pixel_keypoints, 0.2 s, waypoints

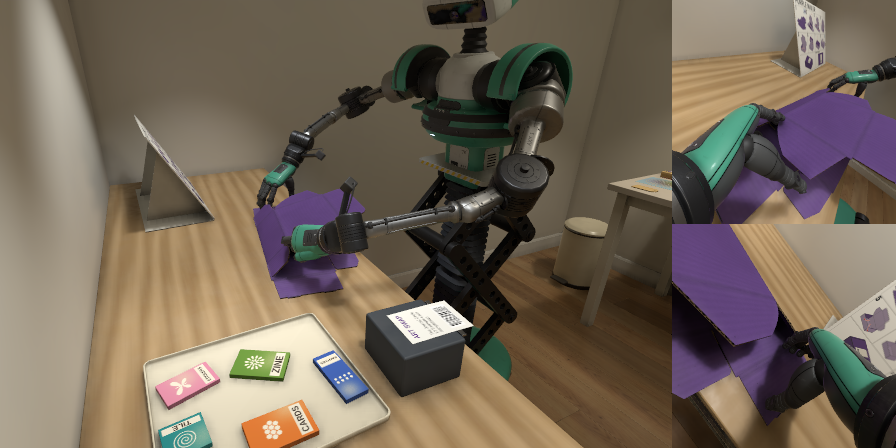R -175 -53 1278, -5 93 37, -66 25 -71, 84, tips 12 -3 124, 21 96 125, 4 96 125, -12 97 122, -28 97 106. L -47 45 940, 13 26 96, 98 8 -16, 96, tips 15 12 123, 24 -104 125, 9 -106 125, -10 -40 66, -21 -39 59. Base. Camera 475, 1 -92 -39

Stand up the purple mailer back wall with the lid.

R444421505455472502432481507t501502500i500500500m500500500r500500500l500500500 L466512500503534500454528500t500499501i500498499m494497500r500500500l501500499 B500500500
